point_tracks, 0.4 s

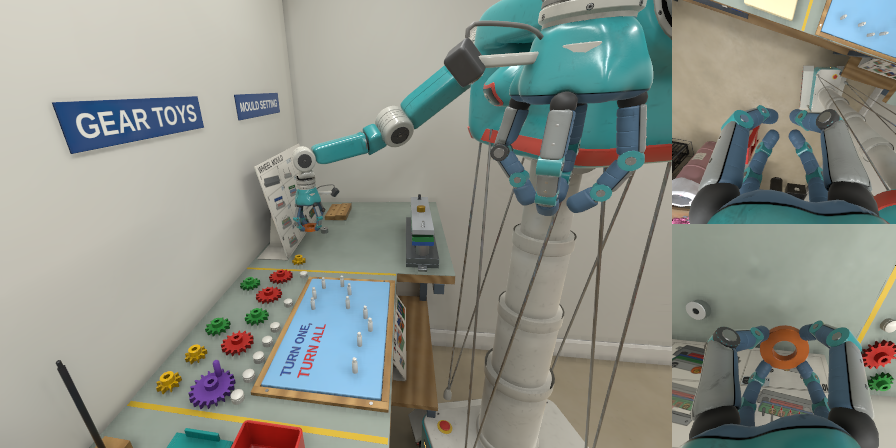R -82 3 1052, 7 92 38, -75 30 -59, 47, tips 0 -30 123, 31 0 123, 0 31 123, -30 0 123. L 185 -25 277, 6 92 38, -76 -20 62, 21, tips 0 18 123, 18 0 123, 0 -17 123, -17 0 123. Base. Camera 477, -7 -92 -37
0: (305.8, 188.2, 1.007)
1: (317.9, 220.8, 1.072)
2: (301.3, 227.0, 1.033)
3: (0.000, -0.030, 0.123)
4: (0.031, 0.000, 0.123)
5: (0.000, 0.031, 0.123)
6: (-0.030, 0.000, 0.123)
10: (583.4, 32.4, 0.232)
11: (524.6, 190.4, 0.290)
12: (581.7, 197.4, 0.264)
13: (0.000, 0.018, 0.123)
14: (0.018, 0.000, 0.123)
15: (0.000, -0.017, 0.123)
16: (-0.017, 0.000, 0.123)
base: (0.000, 0.000, 0.000)

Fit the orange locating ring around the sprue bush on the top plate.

0: (313.3, 185.5, 1.004)
1: (323.2, 219.1, 1.064)
2: (310.4, 223.9, 1.033)
3: (0.000, -0.013, 0.116)
4: (0.007, 0.000, 0.113)
5: (0.000, 0.006, 0.113)
6: (-0.006, 0.000, 0.113)
10: (584.2, 30.6, 0.231)
11: (525.0, 189.1, 0.289)
12: (582.5, 196.1, 0.263)
13: (0.000, 0.018, 0.122)
15: (0.000, -0.017, 0.122)
16: (-0.018, 0.000, 0.123)
base: (0.000, 0.000, 0.001)
